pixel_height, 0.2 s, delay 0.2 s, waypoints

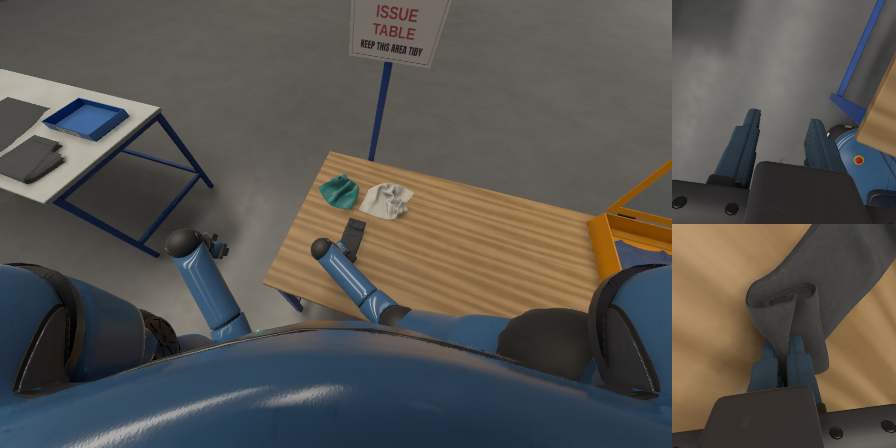R 34 875 346, 35 91 23, 75 -42 51, 11. L -403 706 304, -15 93 33, 97 21 -15, 42. Base. Head 0 60. Camera 898, 0 87 50, 100 0 0

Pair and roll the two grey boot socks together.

R341263026499500501496 L217249192 B500500500 E504496
